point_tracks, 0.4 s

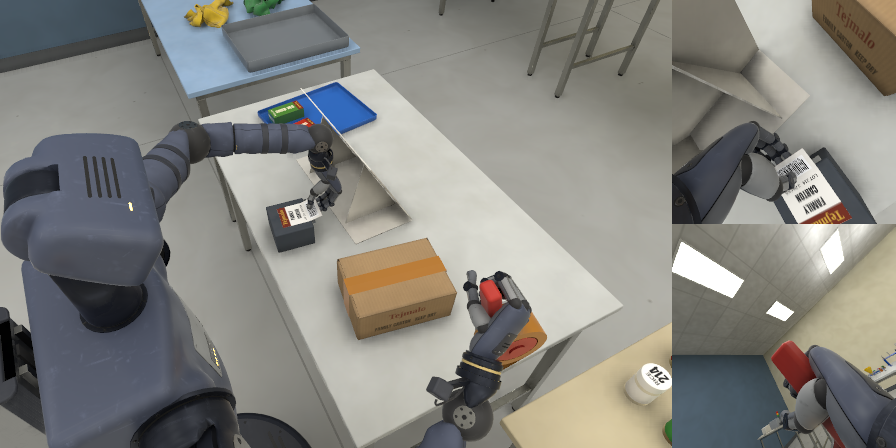R 230 66 722, -16 -84 52, 74 -45 -50, 0, tips -4 19 122, 20 36 76, 5 31 75, -8 22 72, -18 23 77. L -57 -50 1303, -52 69 50, -79 -17 -59, 14, tips 15 -30 124, 21 -61 125, 4 -57 125, -13 -58 122, -28 -58 109. Base. Camera 1024, -3 -67 -75
0: (509.8, 339.8, 0.660)
1: (476.4, 267.9, 0.727)
2: (487.9, 262.7, 0.717)
3: (-0.004, 0.019, 0.122)
4: (0.020, 0.036, 0.076)
5: (0.005, 0.031, 0.075)
6: (-0.008, 0.022, 0.072)
7: (-0.018, 0.023, 0.077)
10: (337.0, 173.6, 1.243)
11: (309.8, 204.2, 1.293)
12: (319.7, 206.5, 1.313)
13: (0.015, -0.030, 0.124)
14: (0.021, -0.061, 0.125)
15: (0.004, -0.057, 0.125)
16: (-0.013, -0.058, 0.122)
17: (-0.028, -0.058, 0.109)
base: (0.000, 0.000, 0.000)

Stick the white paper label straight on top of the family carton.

0: (509.8, 339.3, 0.658)
1: (476.2, 267.7, 0.727)
2: (487.6, 262.3, 0.717)
3: (-0.008, 0.025, 0.120)
4: (0.020, 0.035, 0.072)
5: (0.005, 0.031, 0.072)
6: (-0.008, 0.022, 0.068)
7: (-0.015, 0.024, 0.077)
10: (336.9, 173.6, 1.243)
11: (311.6, 204.6, 1.296)
12: (317.7, 206.1, 1.309)
13: (0.015, -0.036, 0.124)
14: (0.021, -0.053, 0.125)
15: (0.004, -0.050, 0.125)
16: (-0.013, -0.051, 0.122)
17: (-0.028, -0.053, 0.109)
